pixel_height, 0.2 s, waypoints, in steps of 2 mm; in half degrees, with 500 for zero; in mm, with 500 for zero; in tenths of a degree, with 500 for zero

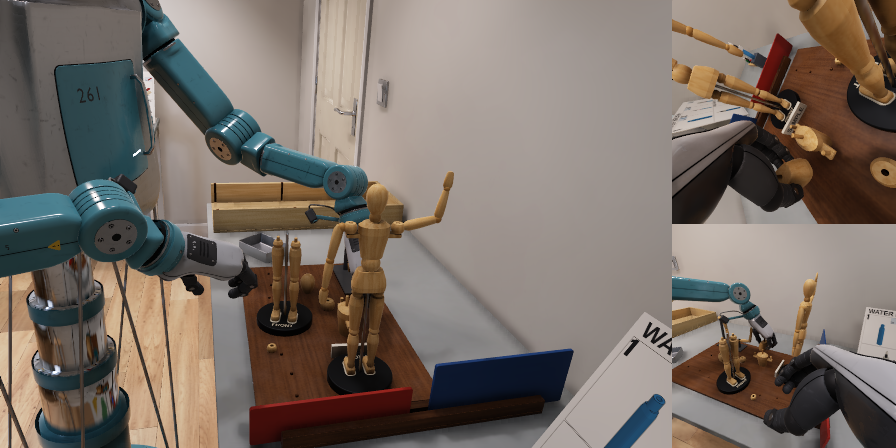R -148 351 623, -11 82 56, 98 0 19, 33, tips 15 23 125, 24 71 126, 6 71 125. L 97 473 846, 32 93 20, -11 -17 98, 27, tips 15 -25 124, 24 -65 126, 6 -67 125. Base. Camera 1333, 2 36 93, 100 -6 0

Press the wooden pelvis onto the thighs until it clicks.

R215286491500500500501t500500500i500500500m500500500 L357272451500499501485t502478493i498513496m500510496 B500500500
